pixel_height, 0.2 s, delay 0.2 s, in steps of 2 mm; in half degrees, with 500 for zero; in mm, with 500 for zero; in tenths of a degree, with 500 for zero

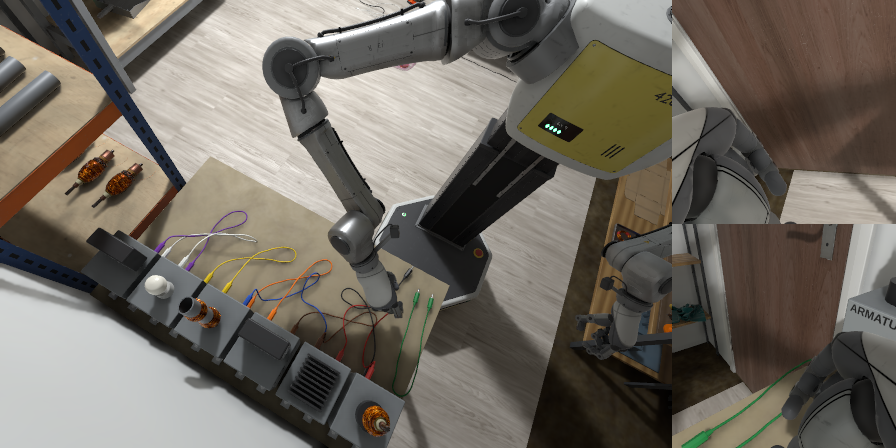R 220 824 165, 54 84 5, 12 -2 -99, 13, tips 16 30 122, 18 72 124, 7 47 80, -11 44 71. L 711 872 78, -21 98 -2, -11 0 99, 13, tips 16 -30 122, 18 -71 124, 7 -47 80, -11 -43 71. Base. Camera 1720, 7 92 39, 100 -8 0

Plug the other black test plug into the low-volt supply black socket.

R397290442502452501501t500500500i500500500m500500500r500500500 L581335424500500500501t500500500i500500500m500500500r500500500 B500500500
